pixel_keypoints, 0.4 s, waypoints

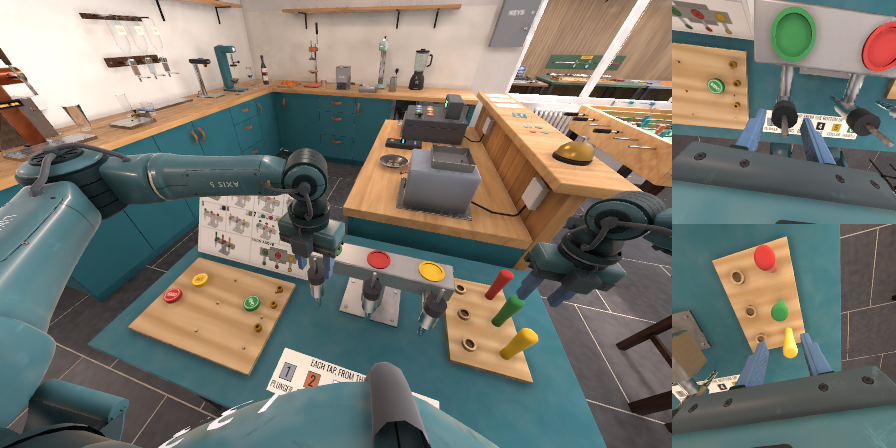R 413 147 456, 0 77 64, 96 19 -22, 46. L -43 89 461, 0 77 64, 91 26 -32, 49. Base. Head 11 40. Camera 592, 0 -76 -64

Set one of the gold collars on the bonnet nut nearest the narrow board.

R741547500 L455457397474544419452532410 B500500500
